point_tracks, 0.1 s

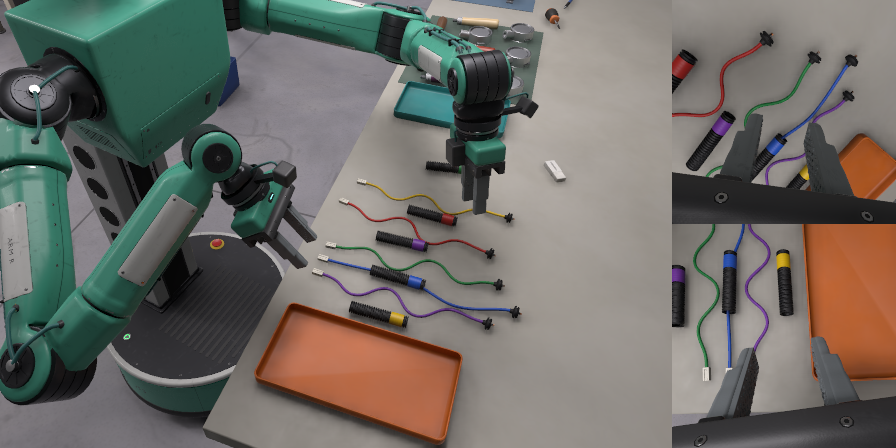R -51 37 827, 57 65 50, -24 72 -65, 44. L 231 -40 883, 11 83 55, 18 52 -83, 35. Camera 768, 0 -69 -72
0: (252.3, 195.0, 0.766)
1: (307.8, 231.8, 0.847)
2: (296.4, 262.4, 0.806)
10: (475.8, 132.7, 0.818)
11: (479.6, 207.2, 0.861)
12: (466.5, 191.2, 0.906)

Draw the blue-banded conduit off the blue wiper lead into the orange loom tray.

0: (278.5, 191.2, 0.793)
1: (327.6, 229.0, 0.876)
2: (315.9, 258.2, 0.835)
10: (477.4, 156.5, 0.804)
11: (485.4, 229.4, 0.850)
12: (475.7, 210.6, 0.895)
